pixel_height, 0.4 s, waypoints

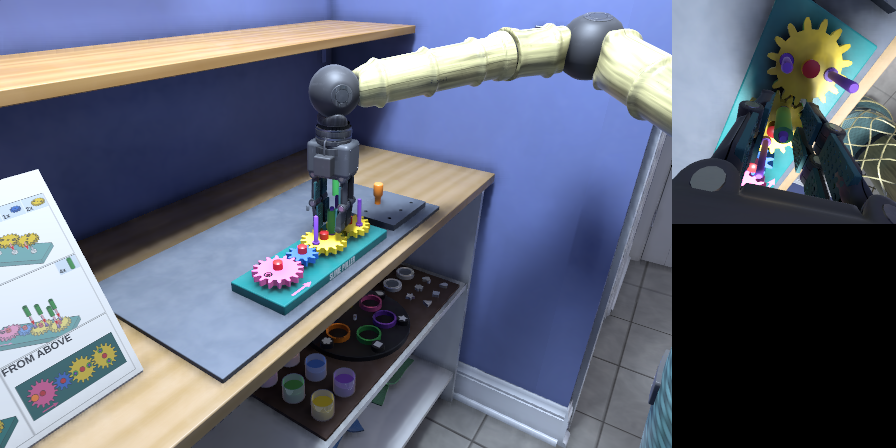R -6 405 829, -2 100 -3, 91 0 -41, 31. Base. Camera 491, 0 45 89, 100 0 0

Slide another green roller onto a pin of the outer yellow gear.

R332207104 B500500500
